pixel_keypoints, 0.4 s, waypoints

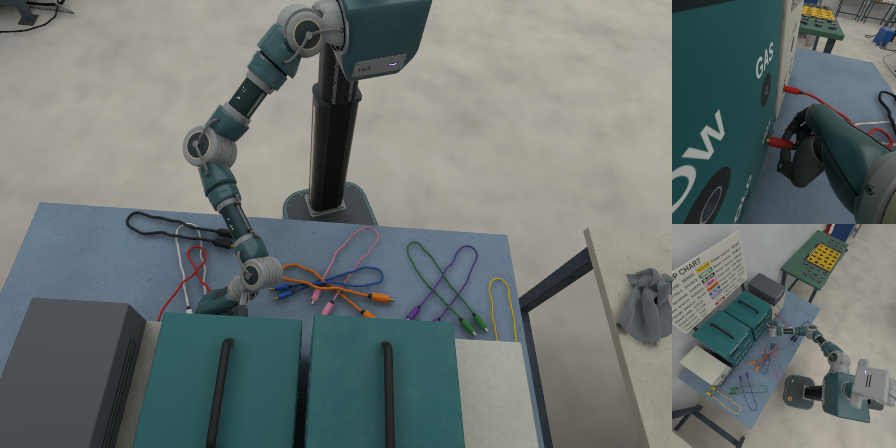R -293 263 1047, -13 84 53, -99 -16 0, 2, tips 13 35 106, 18 57 108, 6 45 63, -10 44 55, -22 42 51. Base. Camera 1108, 8 -48 -87

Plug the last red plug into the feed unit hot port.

R377611493380668493374666493t507519490i505480486m500500501r500500500l500500500 B500500500
